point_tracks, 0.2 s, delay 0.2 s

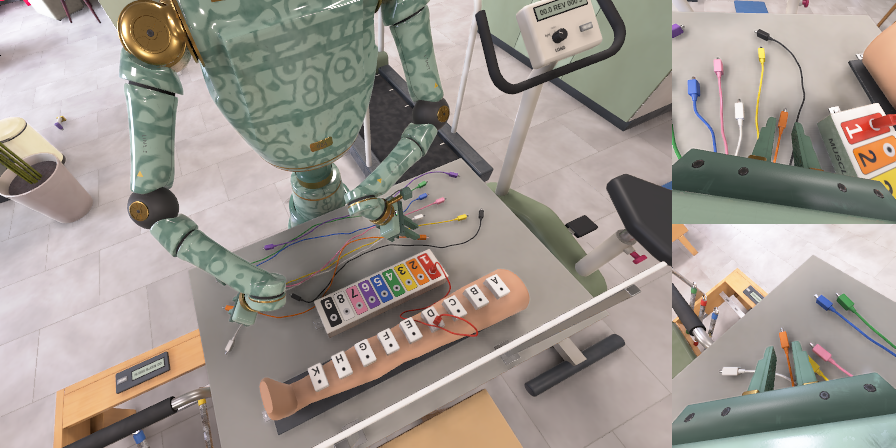R -262 214 822, -56 35 75, 17 -84 51, 23. L 222 20 898, 76 37 53, -3 84 -54, 23. Base. Camera 825, -9 -54 -84
0: (251.3, 297.1, 0.732)
1: (232.0, 313.0, 0.811)
2: (237.4, 296.9, 0.833)
10: (384.6, 213.9, 0.834)
11: (413.8, 236.7, 0.887)
12: (412.2, 223.8, 0.910)
base: (0.000, 0.000, 0.000)

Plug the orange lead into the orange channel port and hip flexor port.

0: (247.3, 297.3, 0.745)
1: (228.3, 313.4, 0.824)
2: (233.7, 297.5, 0.846)
10: (389.7, 216.5, 0.843)
11: (418.4, 239.0, 0.896)
12: (416.7, 226.1, 0.919)
